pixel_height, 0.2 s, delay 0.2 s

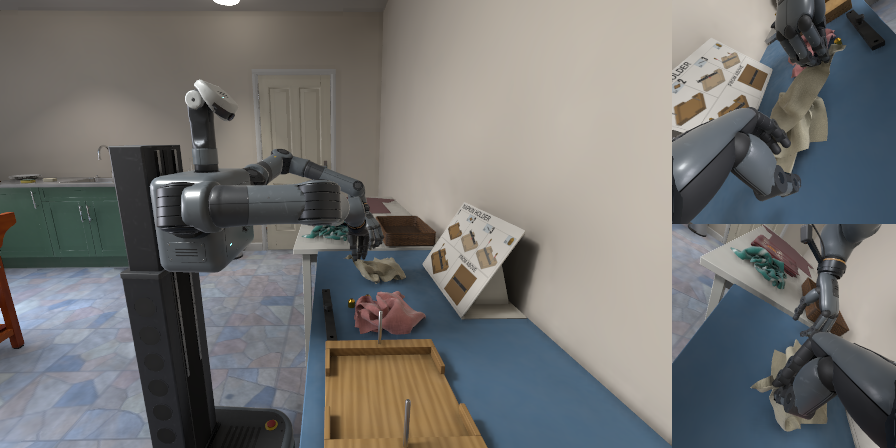R 70 405 1117, 0 100 0, 30 0 95, 0, tips 15 33 122, 23 45 123, 6 45 123, -13 48 121. L 131 422 1307, 0 100 0, -55 0 84, 40, tips 17 -18 123, 26 -75 125, 6 -75 125, -15 -76 121. Base. Camera 502, 0 25 97, 100 0 0

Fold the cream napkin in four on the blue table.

R357252113500520500500t505526490i499485493m500493496r500501500 L367243079500506500508t500504500i500496500m500496500r500496500 B500500500
